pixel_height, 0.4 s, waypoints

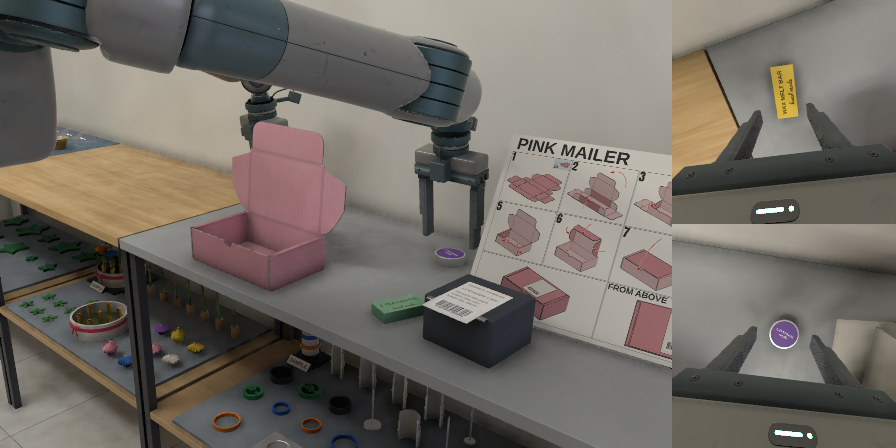R 222 435 1186, 8 99 10, 74 0 -67, 92. L -141 432 1481, 11 99 7, 63 -2 -77, 76. Base. Camera 492, 0 33 94, 100 -1 0

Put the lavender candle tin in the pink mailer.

R450234057501500499500 L277187057502500499500 B500500500
